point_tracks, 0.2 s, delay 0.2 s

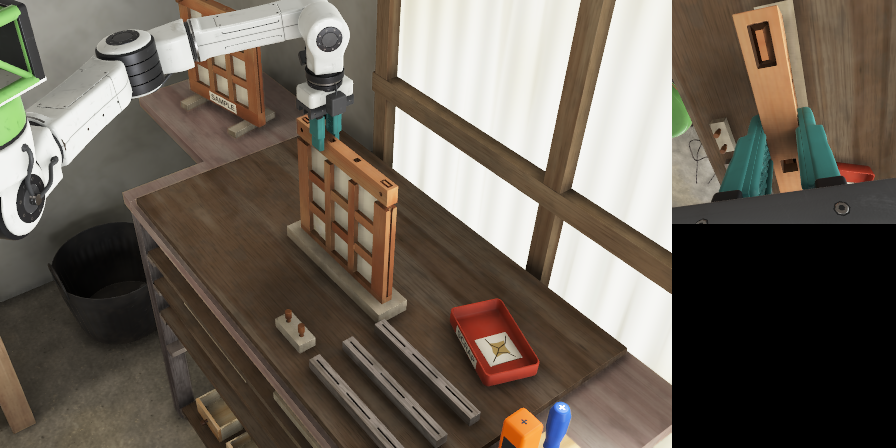R -20 -160 1480, 0 76 65, 82 -37 44, 24. Base. Camera 1980, 0 -77 -64
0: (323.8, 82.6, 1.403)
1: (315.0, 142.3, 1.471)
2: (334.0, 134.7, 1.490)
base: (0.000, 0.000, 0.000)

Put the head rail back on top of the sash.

0: (324.1, 94.8, 1.419)
1: (320.7, 151.4, 1.492)
2: (329.3, 147.9, 1.500)
